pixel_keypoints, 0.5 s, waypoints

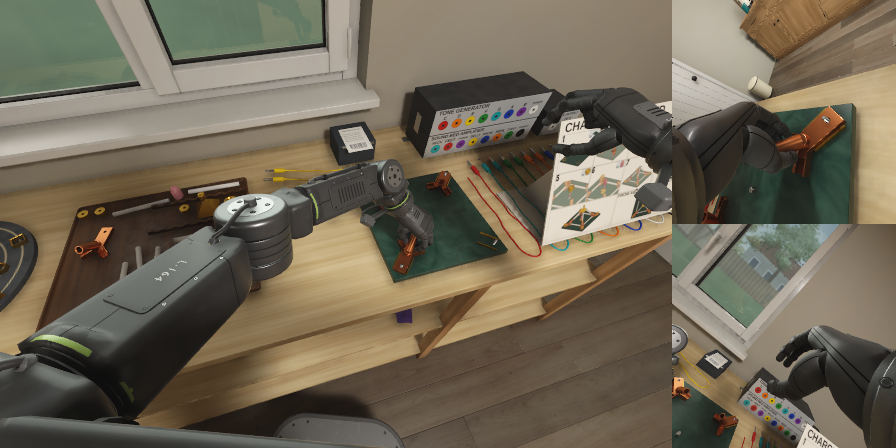R 319 -131 420, -23 -1 97, -27 -96 -7, 28, tips 13 19 105, 20 59 105, 5 60 105, -8 34 55, -18 33 50. L 180 45 695, 7 51 86, -87 -38 30, 13, tips 13 -27 104, 20 -54 105, 5 -52 104, -8 -34 51, -17 -33 46. Base. Head 4 52. Camera 624, 0 -61 -79

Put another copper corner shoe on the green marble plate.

R829310500723388500716339501t500500500i500499500r500500499l500500500 L581488498568525495577529502t501491497i499506498m500504499r500500497l500500497 B500500500 E500500
